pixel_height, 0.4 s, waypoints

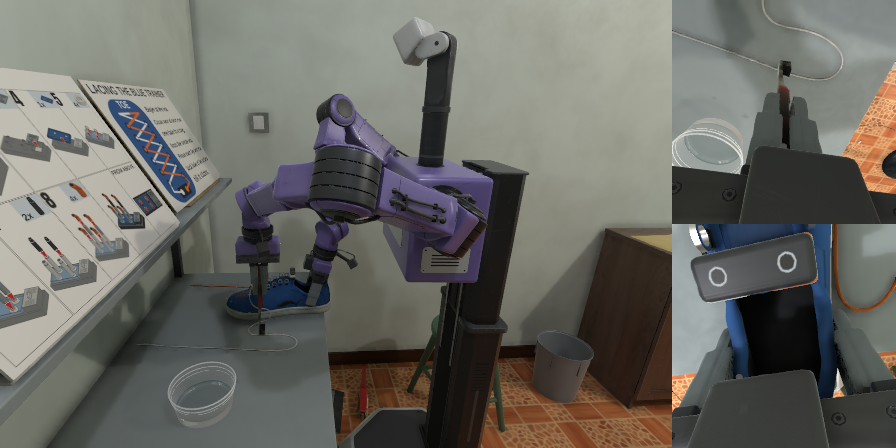R -63 524 928, -28 96 -4, -12 1 99, 73. L -169 409 749, -1 100 0, 99 1 13, 9. Base. Camera 567, 1 31 95, 100 -2 0

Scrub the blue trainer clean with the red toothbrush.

R309295037501499499490 L258285164500500499491 B500500500
